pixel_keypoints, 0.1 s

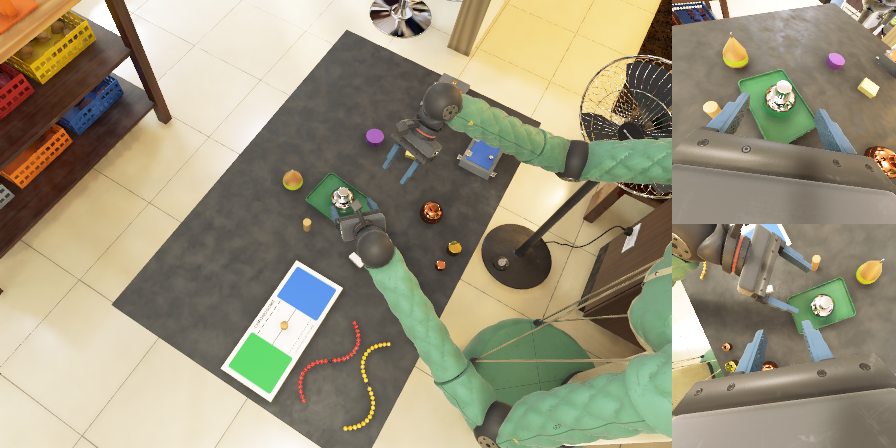R 151 -131 1206, -43 69 59, -69 -67 28, 50. L 42 -46 1290, -24 -50 83, 97 -21 15, 91. Camera 1246, 5 -43 -90

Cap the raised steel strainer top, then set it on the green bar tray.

R584364500569434500549407500 L528509491535468492496481492
